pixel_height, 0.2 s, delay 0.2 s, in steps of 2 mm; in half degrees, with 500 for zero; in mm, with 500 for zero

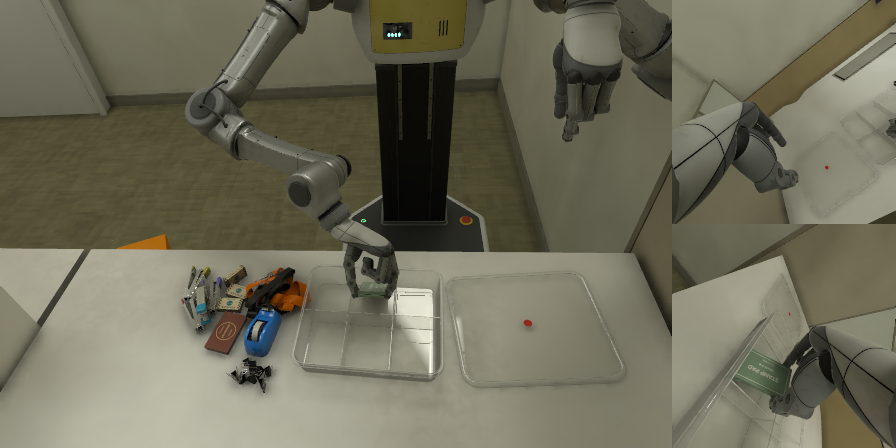R -8 731 561, -5 84 -54, 98 -4 -17, 29, tips 13 19 134, 16 79 135, 7 49 68, -11 46 61. L 284 400 587, 0 100 0, 11 0 99, 25, tips 14 -22 134, 16 -80 135, 7 -47 80, -11 -44 71. Camera 1546, -8 69 72, 99 11 0

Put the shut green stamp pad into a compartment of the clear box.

R372292404500500500485t503522496i503479495m500499501r500500500 L563119573t500500500i500500500m500500500r500500500
